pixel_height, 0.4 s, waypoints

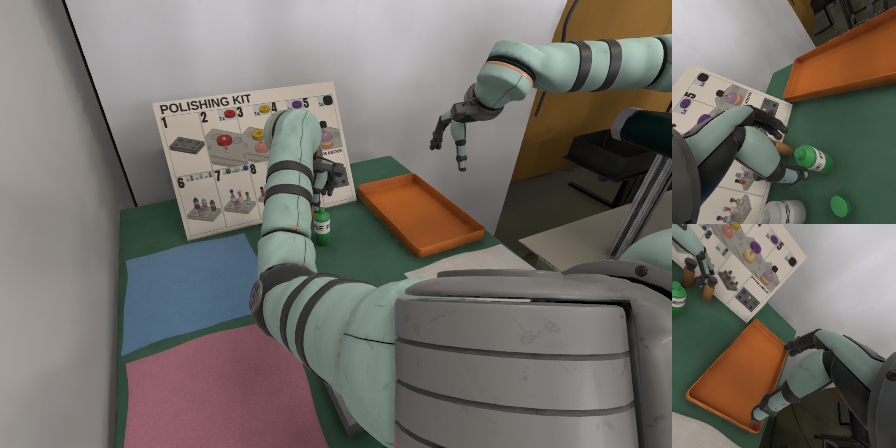R 215 322 684, 0 100 0, -30 0 95, 81, tips 13 -10 103, 18 89 104, 3 90 105. L -28 419 678, 0 100 0, -31 0 -95, 53, tips 13 -6 104, 17 -73 105, 4 -72 105. Base. Camera 532, 0 58 82, 100 0 0

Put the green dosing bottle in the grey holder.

R447154210 L322218062501499499499t500500500i500500500m500500500
